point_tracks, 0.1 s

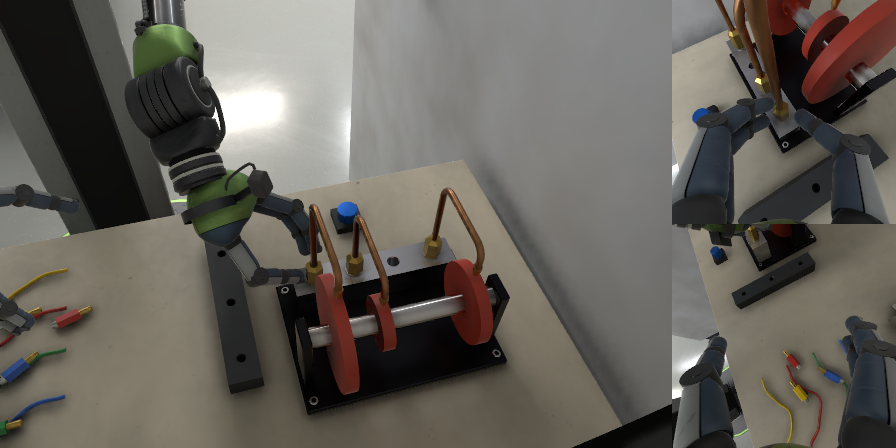R -320 38 641, 68 47 57, -10 83 -56, 126, tips 0 -75 146, 12 74 147, -12 74 147. L -44 43 707, 72 55 42, -31 80 -51, 24, tips 0 20 144, 12 -19 146, -12 -23 146. Base. Camera 658, 1 -65 -76
0: (-78.1, 204.8, 0.573)
1: (64.4, 204.0, 0.682)
2: (13.5, 319.6, 0.601)
3: (0.000, -0.075, 0.146)
4: (0.012, 0.074, 0.147)
5: (-0.012, 0.074, 0.147)
10: (218.4, 202.2, 0.656)
11: (292.1, 274.6, 0.695)
12: (304.9, 244.0, 0.718)
13: (0.000, 0.020, 0.144)
14: (0.012, -0.019, 0.146)
15: (-0.012, -0.023, 0.146)
base: (0.000, 0.000, 0.000)

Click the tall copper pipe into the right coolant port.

0: (-78.4, 204.3, 0.573)
1: (64.1, 203.5, 0.682)
2: (13.2, 319.1, 0.601)
10: (201.4, 186.3, 0.657)
11: (271.8, 268.6, 0.687)
12: (296.2, 225.2, 0.713)
13: (0.000, 0.030, 0.145)
14: (0.012, -0.031, 0.147)
15: (-0.012, -0.029, 0.146)
